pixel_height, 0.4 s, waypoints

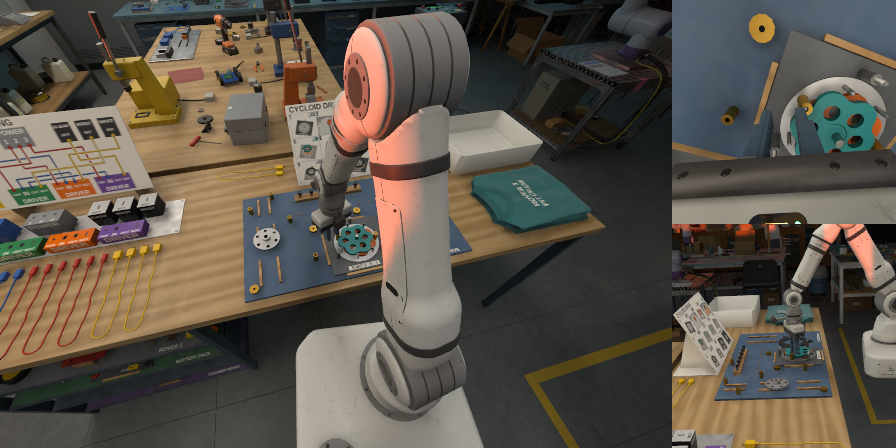R -12 635 458, 0 100 0, 79 0 61, 24. Base. Head -6 52. Camera 708, 0 79 62, 100 0 0

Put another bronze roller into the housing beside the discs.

R314249063500508500500 B500500500
